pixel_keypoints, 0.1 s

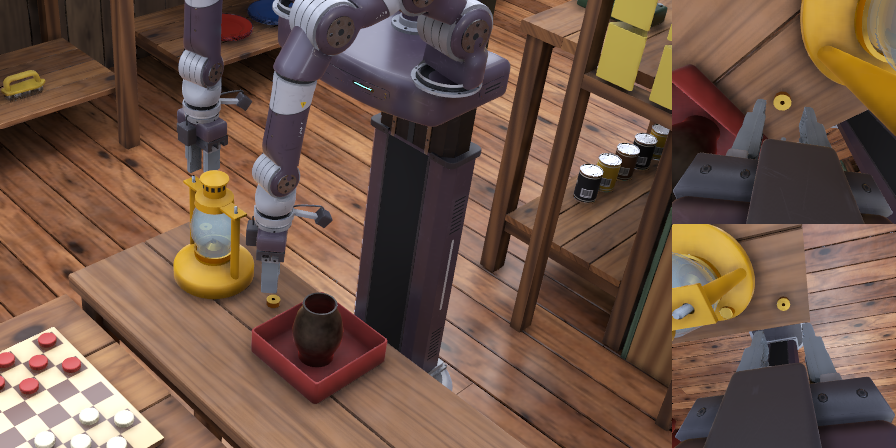R -257 -103 1878, -7 80 59, -69 -46 55, 42. L -119 97 1766, -8 81 58, 3 -58 81, 42. Base. Camera 1983, 8 -81 -58

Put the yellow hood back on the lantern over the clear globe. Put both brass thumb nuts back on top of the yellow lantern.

R367373516377462515358441515 L437498500 B500500500
